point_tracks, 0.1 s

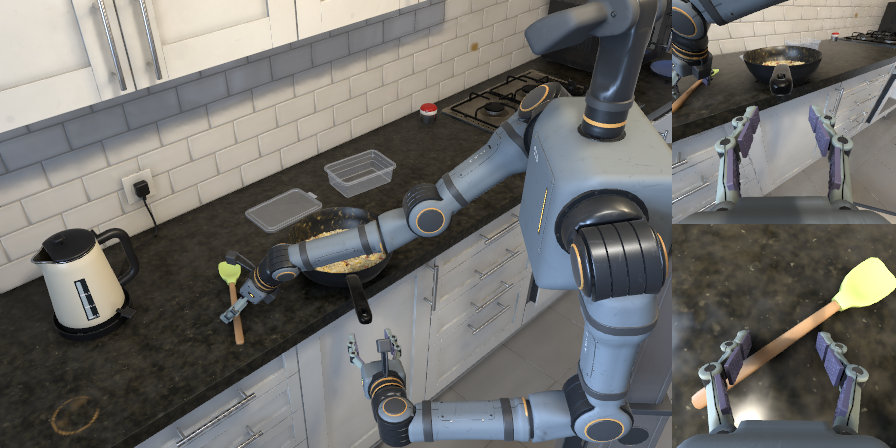R -241 194 1423, -56 49 67, 39 -56 74, 80. L 72 238 1218, -14 -44 89, 99 -12 10, 62. Camera 999, -4 -81 -59
0: (258.7, 282.6, 1.343)
1: (224.1, 317.8, 1.386)
2: (245.3, 290.3, 1.460)
10: (382.4, 378.0, 1.112)
11: (389.6, 335.9, 1.222)
12: (350.3, 341.6, 1.214)

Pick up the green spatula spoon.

0: (259.5, 281.8, 1.342)
1: (224.8, 316.8, 1.386)
2: (246.5, 289.5, 1.459)
10: (382.3, 378.0, 1.112)
11: (389.5, 336.0, 1.222)
12: (350.2, 341.6, 1.214)
